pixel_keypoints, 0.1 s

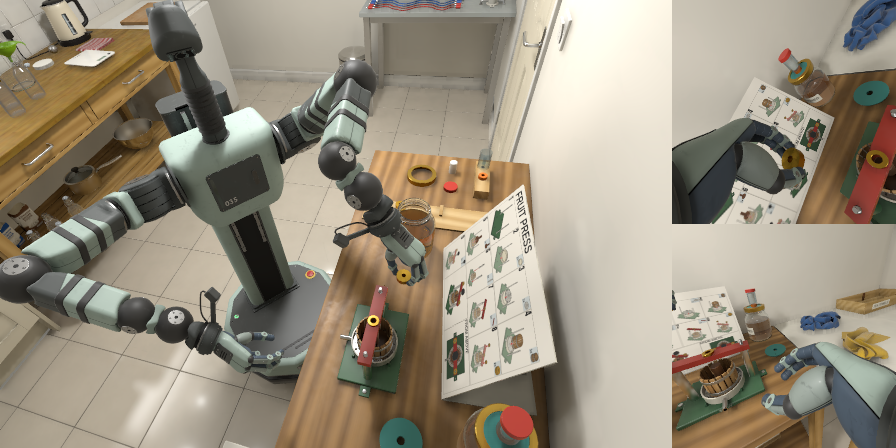R -130 256 794, 78 3 63, 47 63 -62, 30, tips 12 18 104, 20 61 106, 5 61 105, -8 34 55. L 138 104 770, 9 67 73, -81 -38 45, 22, tips 13 -21 104, 20 -56 106, 5 -56 105, -8 -35 47. Base. Camera 894, -10 -67 -74

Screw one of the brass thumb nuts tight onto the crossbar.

R382697500432665502443698497t500500500i500500500m500500500r500500500 L553552476546601475559611483t501487497i499507498m500505498r500500500 B500500500
